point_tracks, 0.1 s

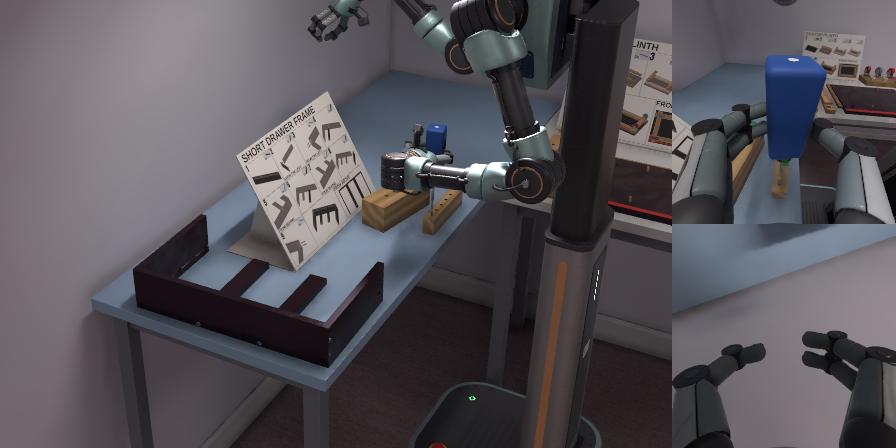R -41 -478 2589, -58 69 42, -51 9 -85, 36, tips 0 -27 129, 12 26 131, -12 26 131. L 230 -172 2357, 43 -25 87, 90 21 -38, 35, tips 0 29 146, 12 -23 145, -12 -23 144. Base. Camera 1270, 0 -86 -51
0: (346.6, 1.7, 2.538)
1: (324.9, 38.9, 2.613)
2: (313.6, 37.5, 2.565)
3: (0.000, -0.027, 0.129)
4: (0.012, 0.026, 0.131)
5: (-0.012, 0.026, 0.131)
10: (414.5, 159.9, 2.253)
11: (443.8, 152.2, 2.347)
12: (421.9, 147.8, 2.368)
13: (0.000, 0.029, 0.146)
14: (0.012, -0.023, 0.145)
15: (-0.012, -0.023, 0.144)
base: (0.000, 0.000, 0.000)

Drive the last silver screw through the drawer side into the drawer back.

10: (414.5, 160.7, 2.252)
11: (440.5, 152.4, 2.349)
12: (424.3, 149.2, 2.364)
13: (0.000, -0.010, 0.128)
14: (0.012, 0.009, 0.129)
15: (-0.012, 0.010, 0.128)
